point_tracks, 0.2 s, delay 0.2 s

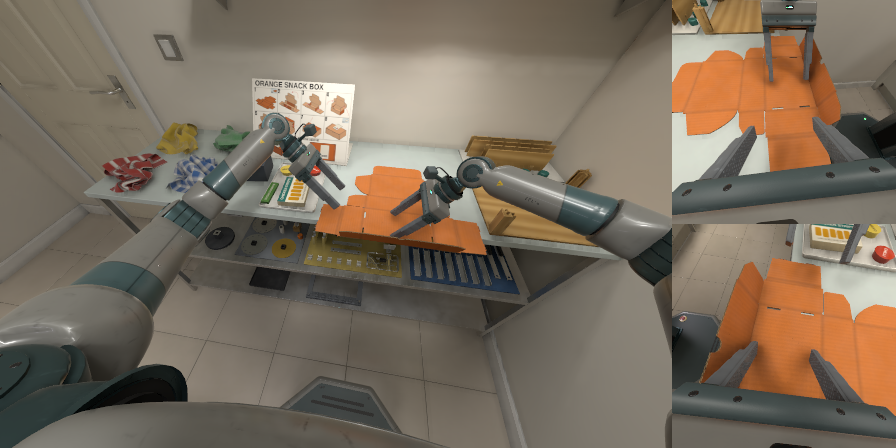R 187 -2 707, -56 47 68, 18 -74 65, 92. L 6 -93 711, 67 64 38, -18 63 -75, 100. Base. Head 10 48. Camera 1398, 0 -67 -75
0: (426.3, 202.2, 0.625)
1: (394.3, 236.2, 0.670)
2: (394.4, 210.0, 0.744)
10: (309.8, 165.9, 0.665)
11: (333.3, 204.5, 0.665)
12: (339.8, 184.1, 0.756)
base: (0.000, 0.000, 0.000)
head: (0.176, 0.837)

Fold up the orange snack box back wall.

0: (426.3, 206.9, 0.620)
1: (393.8, 239.0, 0.677)
2: (394.7, 210.0, 0.740)
10: (306.8, 170.2, 0.719)
11: (330.8, 203.7, 0.706)
12: (337.1, 186.7, 0.802)
head: (0.178, 0.837)
